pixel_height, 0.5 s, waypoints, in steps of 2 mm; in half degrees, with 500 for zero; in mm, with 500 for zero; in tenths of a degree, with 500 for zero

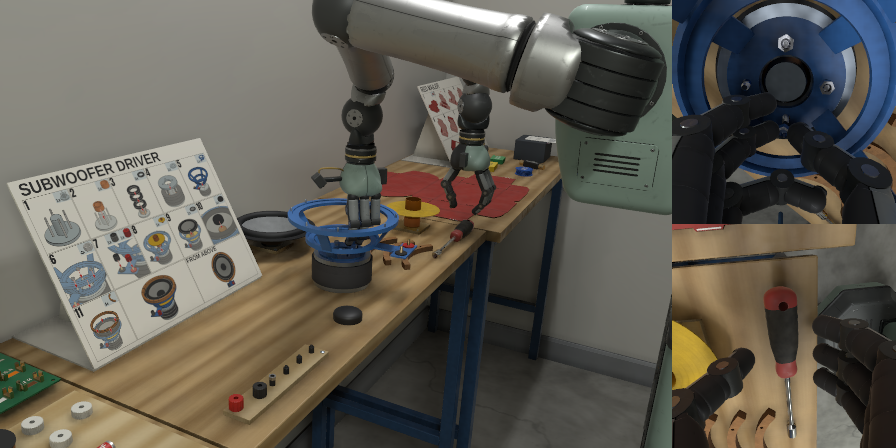R 327 450 1504, 1 100 -1, 87 -1 -49, 44, tips 0 -32 145, 23 30 147, 0 30 147, -23 30 146. L 56 432 1212, 1 100 -1, -28 1 96, 5, tips 0 12 145, 23 -15 147, 0 -11 148, -23 20 108. Base. Camera 1380, 1 32 95, 100 -3 0

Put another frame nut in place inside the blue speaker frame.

R465203465500500500501t500499500i500500500m500500500r500500500 L357235472500500500495t500492497i500500500m500513495r500500500 B500500500
